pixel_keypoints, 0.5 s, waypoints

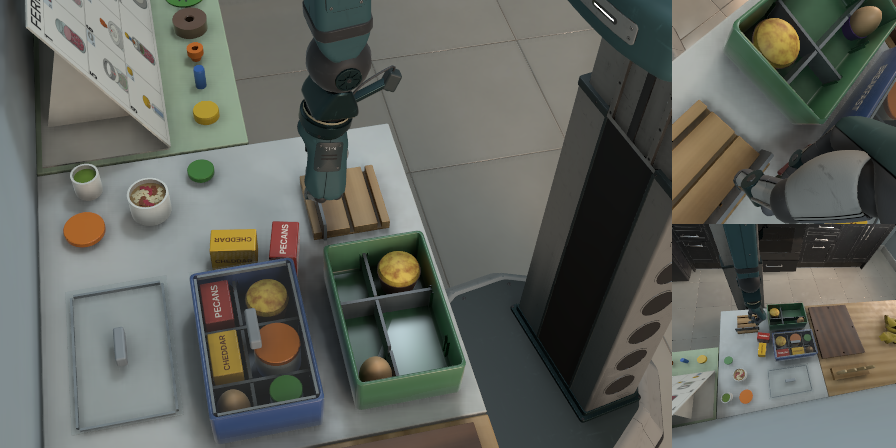R -30 -62 1299, -25 7 96, 4 100 -6, 0, tips 49 48 118, 21 45 120, 6 38 69. Camera 1076, 0 -62 -78

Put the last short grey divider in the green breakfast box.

R480411528470416527467437527t500500500i500500500m500501499
